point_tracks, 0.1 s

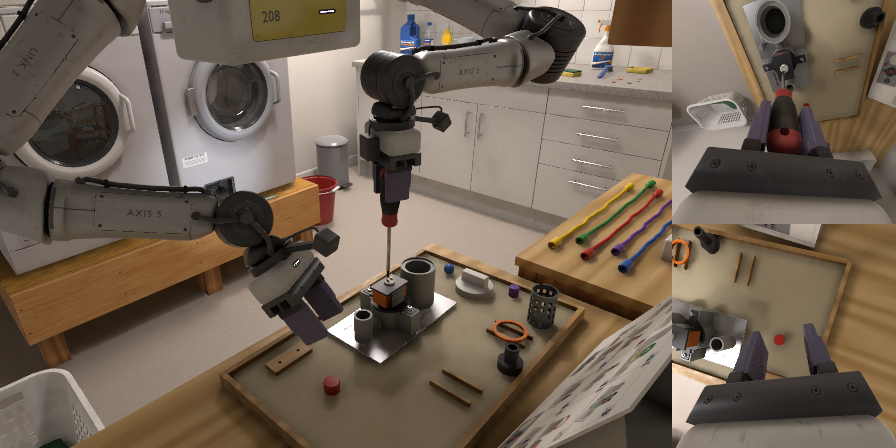R -20 132 667, 59 79 15, -35 42 -84, 46. L 89 -57 785, 4 90 44, 35 40 -85, 32. Base. Camera 570, -4 -90 -43
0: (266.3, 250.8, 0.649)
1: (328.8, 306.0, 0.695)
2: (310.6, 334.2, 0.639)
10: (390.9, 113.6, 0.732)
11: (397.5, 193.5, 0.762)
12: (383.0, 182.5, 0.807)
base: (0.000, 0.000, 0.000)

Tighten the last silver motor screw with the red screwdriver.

0: (266.1, 250.9, 0.649)
1: (328.7, 306.1, 0.694)
2: (310.5, 334.3, 0.639)
10: (394.6, 114.1, 0.728)
11: (398.5, 190.2, 0.774)
12: (388.6, 187.2, 0.786)
